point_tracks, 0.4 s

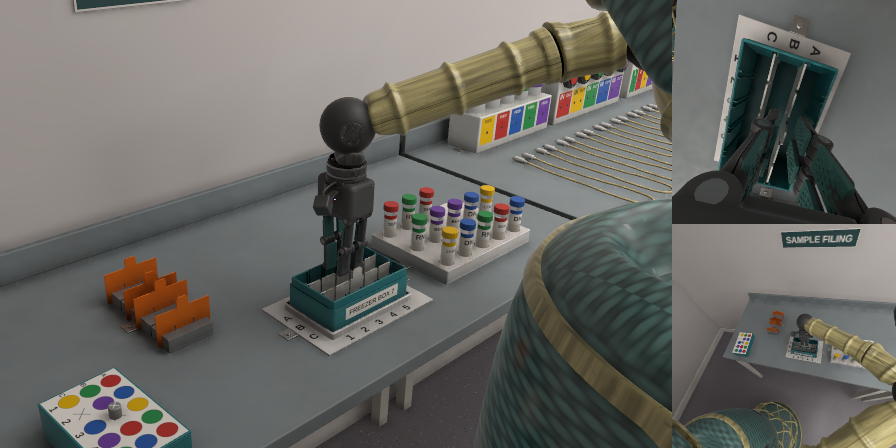R 12 57 1204, -3 90 44, -68 -34 65, 20. Base. Camera 669, 3 -90 -44
0: (344.7, 191.3, 1.151)
1: (350.7, 261.8, 1.191)
2: (334.2, 253.0, 1.217)
base: (0.000, 0.000, 0.000)

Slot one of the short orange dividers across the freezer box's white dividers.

0: (344.5, 184.0, 1.145)
1: (350.5, 255.1, 1.185)
2: (333.9, 246.4, 1.211)
